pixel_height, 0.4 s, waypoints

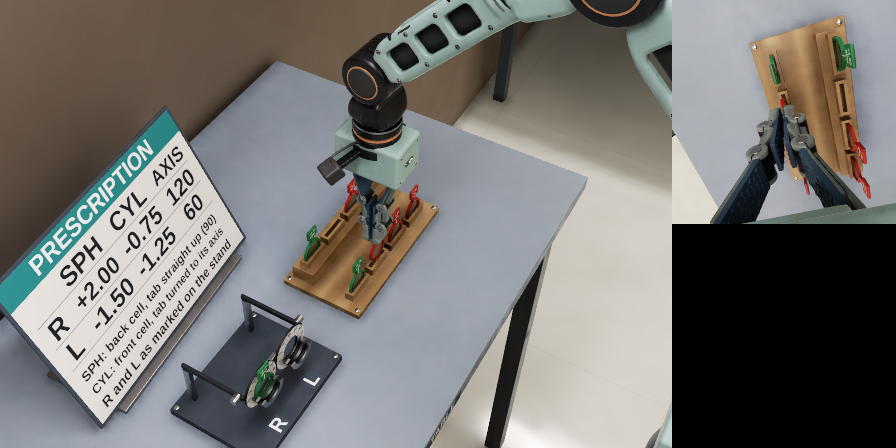R 39 945 861, 0 100 0, -85 0 53, 2. Base. Camera 1044, -1 74 68, 100 2 0

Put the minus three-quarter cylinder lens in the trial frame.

R361213171509500495498
